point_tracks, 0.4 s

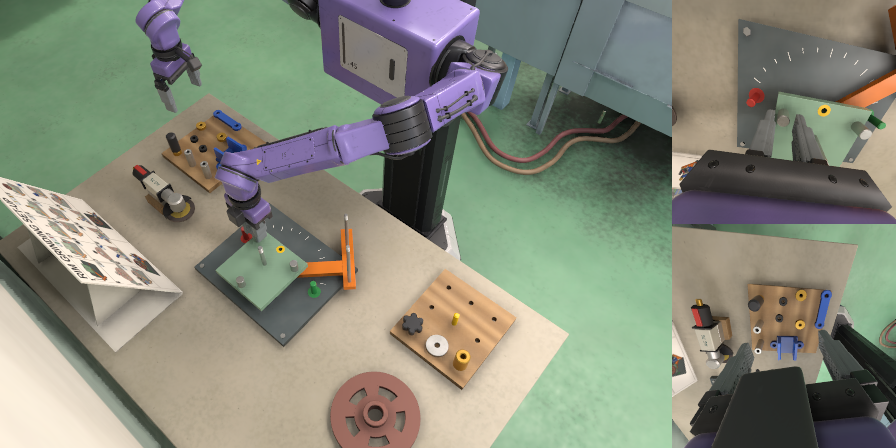R -383 -328 1391, 4 57 82, 45 -74 49, 94. L -185 16 1268, 4 57 82, 75 53 -40, 27. Base. Camera 1965, -4 -57 -82
0: (168.7, 53.3, 1.293)
1: (168.9, 107.1, 1.363)
2: (195.6, 78.5, 1.419)
10: (245.2, 198.2, 1.169)
11: (261.3, 235.4, 1.258)
12: (247.3, 224.5, 1.277)
base: (0.000, 0.000, 0.000)

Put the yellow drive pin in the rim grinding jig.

0: (169.0, 53.2, 1.293)
1: (169.1, 107.0, 1.363)
2: (195.8, 78.4, 1.419)
10: (267.3, 180.1, 1.074)
11: (283.1, 221.7, 1.163)
12: (267.6, 210.2, 1.182)
